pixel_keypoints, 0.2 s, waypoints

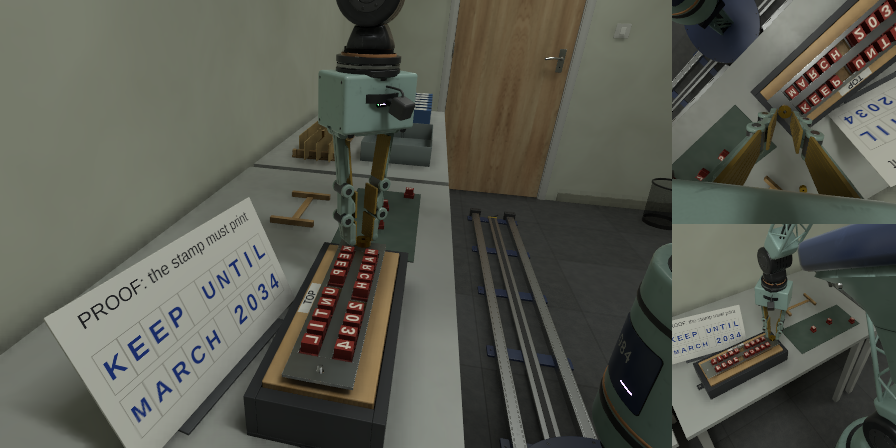R 39 4 691, -2 90 43, -88 19 -44, 28. Base. Camera 413, 3 -90 -43

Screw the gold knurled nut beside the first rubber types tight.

R524398492526496505515513478 B500499500
